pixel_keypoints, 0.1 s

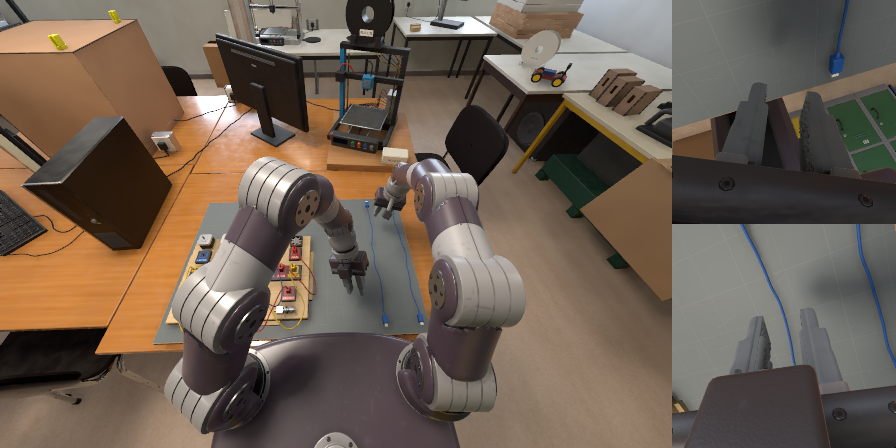R 166 -41 869, -14 44 89, 98 21 5, 27. L 59 188 684, 24 86 46, 91 -3 -42, 28. Base. Camera 761, 0 -62 -79

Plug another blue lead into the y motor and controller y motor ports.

R563447513548472516560473514 L527559488540608499523607488 B500500500
